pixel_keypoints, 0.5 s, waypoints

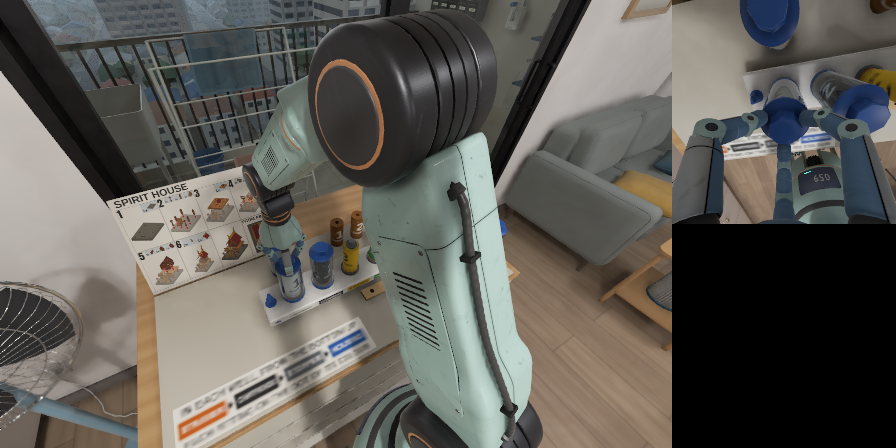R -124 90 683, 0 70 71, 98 15 -14, 42, tips 0 -30 146, 25 14 146, -24 14 146. Base. Camera 749, 0 -70 -71

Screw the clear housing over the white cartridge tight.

R444502502440566465459539536t500497501i503502501m497502500 B500500500
